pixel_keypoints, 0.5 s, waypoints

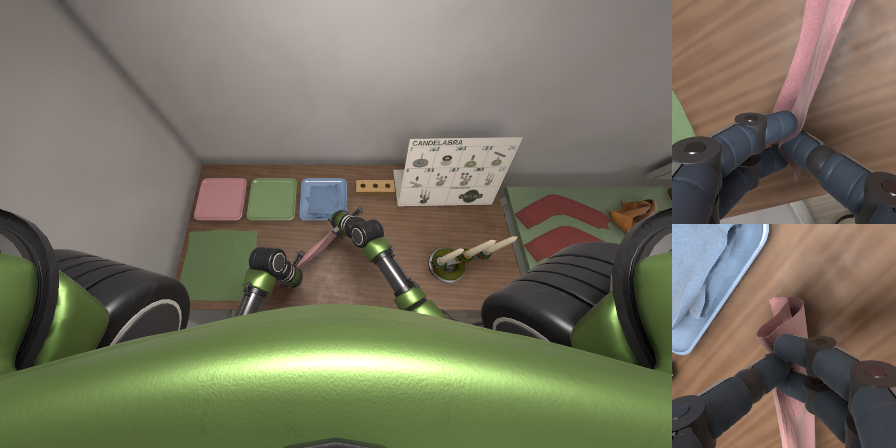R 4 18 938, -17 19 97, 69 73 -2, 0, tips 0 -6 144, 12 3 147, -12 1 146. L -169 178 876, -20 17 97, 81 59 7, 0, tips 0 8 145, 12 -1 146, -12 -3 146. Base. Head 0 69. Camera 997, 0 -36 -93

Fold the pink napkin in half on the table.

R513512525505516522509521522t500531479i500474484m500474484 L462589526462589522458583523t500469479i500525484m500526484 B500500500
